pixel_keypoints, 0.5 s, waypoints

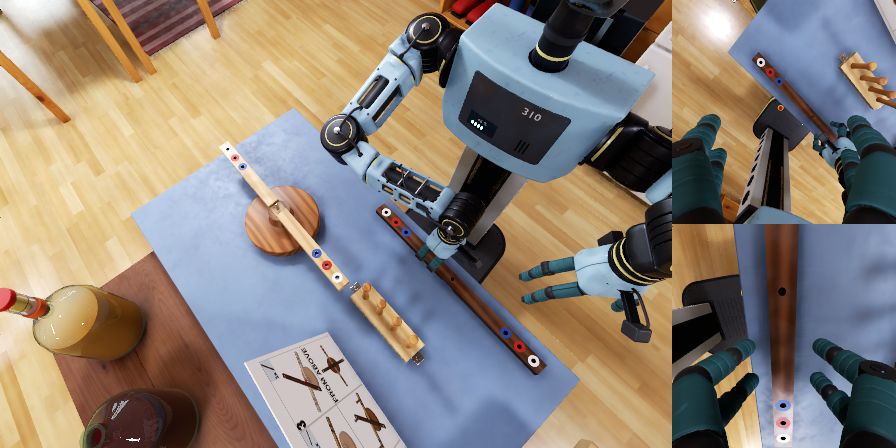R 252 75 882, 5 42 91, -78 59 -23, 52, tips 19 -34 131, 19 34 131, -19 34 131, -19 -33 131. L 372 105 559, 5 42 90, -99 -7 9, 112, tips 19 66 131, 19 -66 131, -19 -66 131, -19 66 131. Base. Camera 910, -5 -43 -90

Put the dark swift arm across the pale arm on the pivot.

R609524534609537530587565529t500501500i500500500m500500500r500500500 L784561500 B500500500
